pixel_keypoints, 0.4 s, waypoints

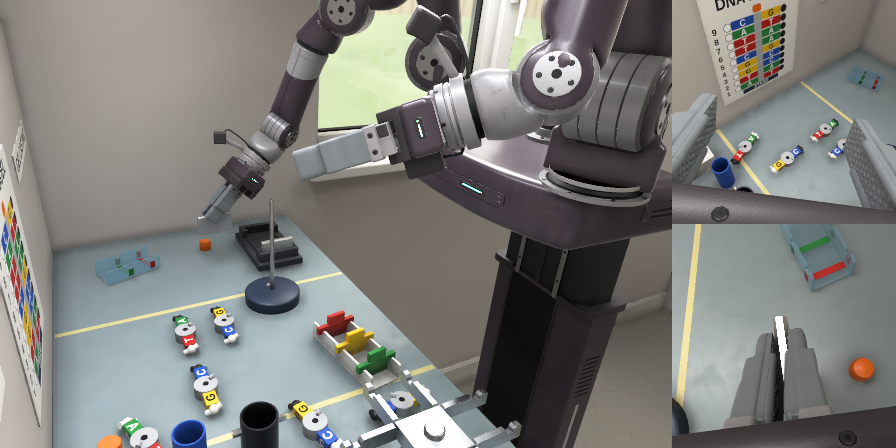R -255 -21 1028, -62 78 -6, -54 -38 75, 9. L -10 -71 518, -91 23 35, 29 -26 92, 94. Base. Camera 537, 4 -91 -42

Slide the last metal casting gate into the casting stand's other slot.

R449399581416462590413457583 L602344501505387500470409500
